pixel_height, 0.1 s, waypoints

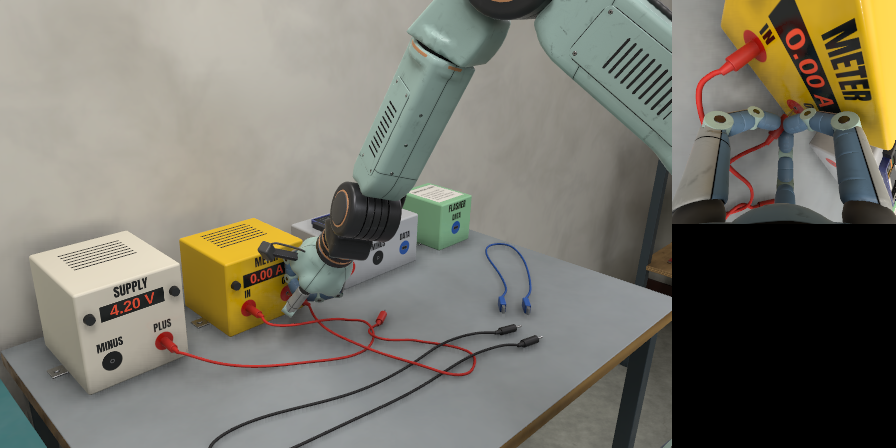R -63 473 901, -40 76 50, 43 -33 84, 7, tips 0 -13 133, 8 4 130, -10 8 133. Base. Camera 514, 0 36 93, 100 0 0

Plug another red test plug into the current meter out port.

R296296043500500500493t500506496i500500500m505492494 B500500500
